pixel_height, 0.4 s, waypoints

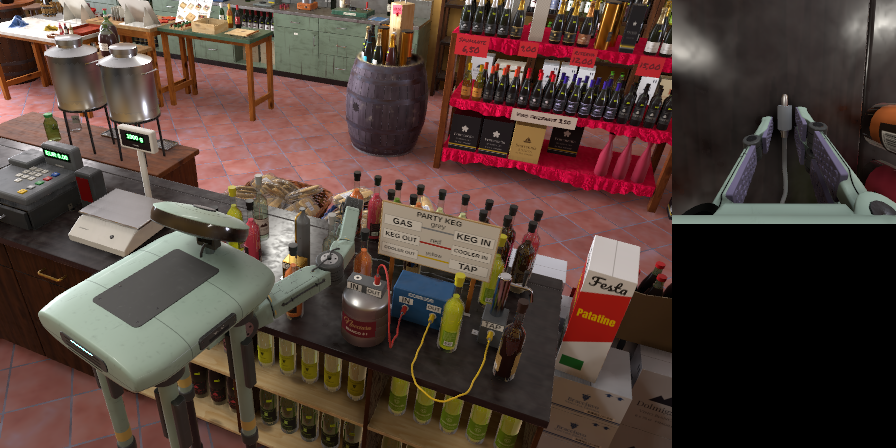R 57 1283 1837, -17 96 24, 38 -16 91, 28. Base. Camera 1306, 2 54 84, 100 -3 0

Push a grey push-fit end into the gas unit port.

R340245024500500500472
